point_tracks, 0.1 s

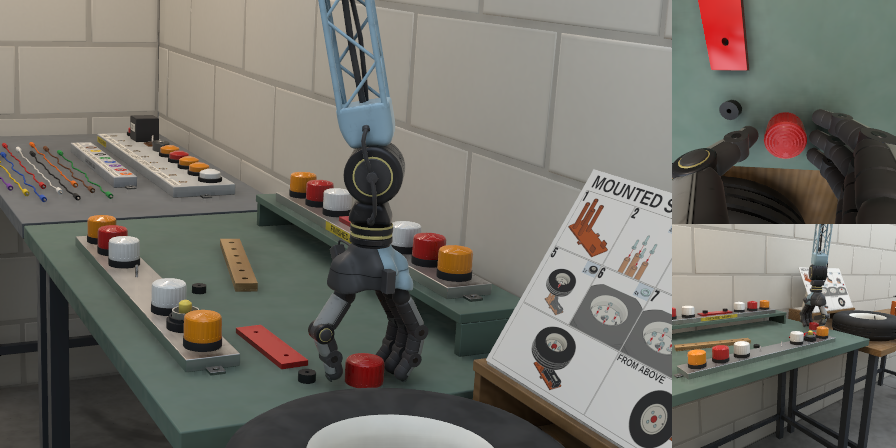R 40 197 1583, -5 97 23, 90 -6 43, 69, tips 0 -47 175, 30 45 178, 0 45 178, -30 45 178. Camera 1448, 5 -97 -24
0: (367.6, 280.2, 1.555)
1: (335.0, 364.3, 1.564)
2: (390.3, 357.4, 1.602)
3: (0.000, -0.047, 0.175)
4: (0.030, 0.045, 0.178)
5: (0.000, 0.045, 0.178)
6: (-0.030, 0.045, 0.178)

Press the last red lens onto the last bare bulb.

0: (367.2, 280.5, 1.555)
1: (337.8, 364.1, 1.566)
2: (386.7, 358.1, 1.599)
3: (0.000, -0.040, 0.176)
4: (0.030, 0.038, 0.179)
5: (0.000, 0.038, 0.178)
6: (-0.030, 0.038, 0.178)
